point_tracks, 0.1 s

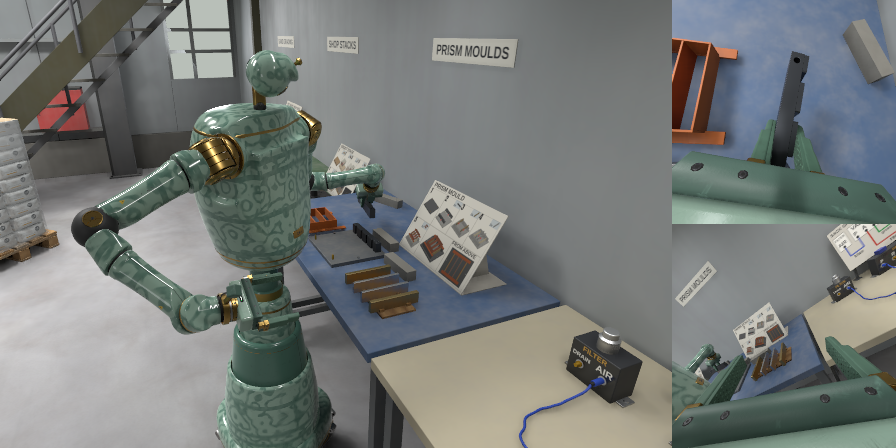R -119 170 1053, 89 -12 44, 39 68 -62, 110. L 134 -89 2012, -10 56 82, 98 -7 17, 24. Base. Camera 807, 0 -92 -39
0: (233.3, 305.5, 1.000)
1: (275.3, 274.6, 1.093)
2: (293.4, 318.0, 1.013)
10: (369.4, 186.2, 1.914)
11: (369.7, 202.7, 2.016)
12: (360.2, 203.4, 2.008)
base: (0.000, 0.000, 0.000)

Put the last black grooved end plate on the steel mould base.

0: (232.5, 306.9, 0.998)
1: (274.7, 275.7, 1.091)
2: (292.8, 319.3, 1.011)
10: (369.3, 185.3, 1.908)
11: (367.0, 201.9, 2.008)
12: (362.7, 202.2, 2.005)
base: (0.004, -0.021, 0.012)
